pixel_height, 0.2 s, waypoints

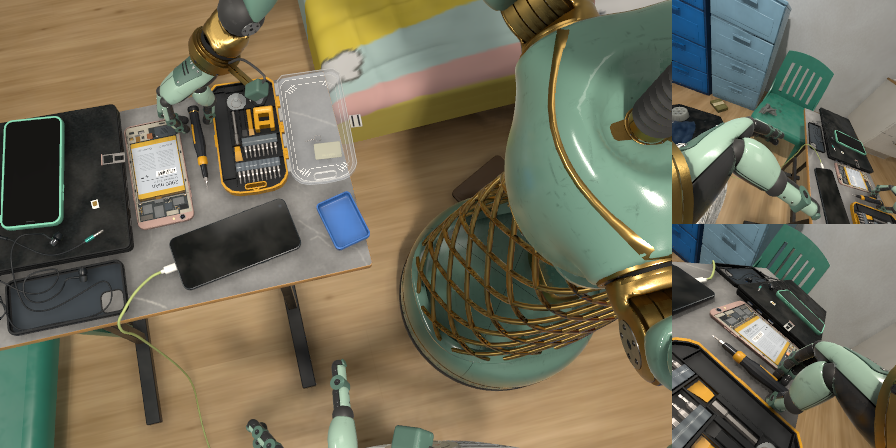R -196 839 413, 3 99 -13, -98 0 -21, 19, tips 12 22 105, 20 53 105, 5 54 105. L -34 640 28, -38 45 81, 78 -32 54, 81, tips 13 10 103, 18 -89 104, 3 -89 105. Camera 853, 0 95 30, 100 0 0

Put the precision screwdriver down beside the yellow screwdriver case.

R193119014500500500504t501498499i500500500m500504501 L297400212500500500500
